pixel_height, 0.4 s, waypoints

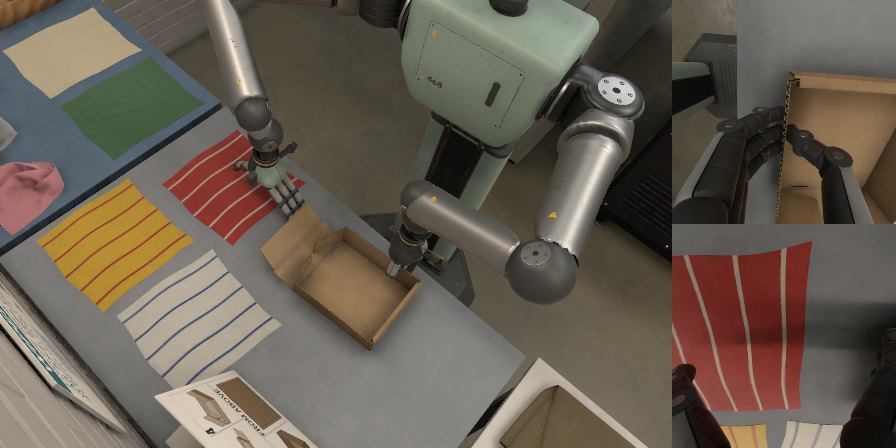R -78 1159 759, -2 100 0, 78 1 -62, 126, tips 0 -102 125, 23 102 129, 0 102 129, -23 102 129. L 244 1153 560, -2 100 -4, -62 -5 -78, 0, tips 0 8 144, 23 -7 145, 0 -6 146, -23 -7 145. Base. Camera 1202, 7 86 50, 100 -8 0

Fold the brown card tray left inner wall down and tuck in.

R271193063503499504500t500500500i500500500m500503497r500500499 L396269044500500499500t500478487i500512495m500516492r500511495 B500500500
